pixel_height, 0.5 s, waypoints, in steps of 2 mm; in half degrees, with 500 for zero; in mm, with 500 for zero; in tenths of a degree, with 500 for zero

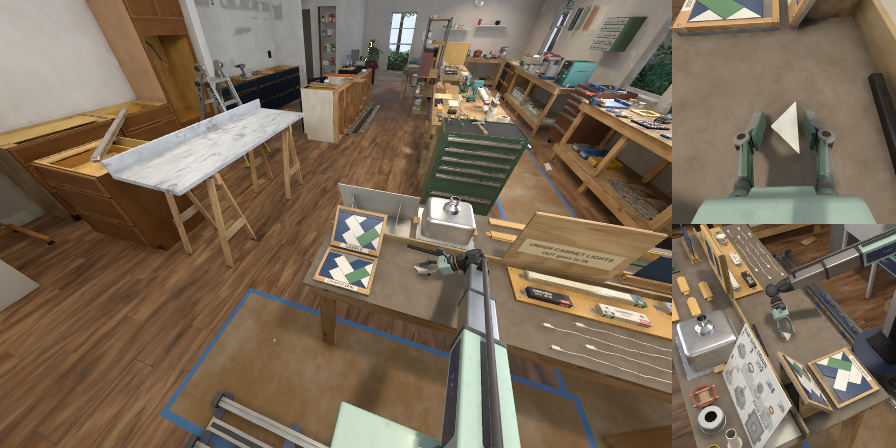R 407 860 656, -74 61 27, 34 0 94, 50. Base. Camera 1685, 0 66 75, 100 0 0

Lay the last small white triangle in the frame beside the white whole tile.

R421268412500500500460 B500500500
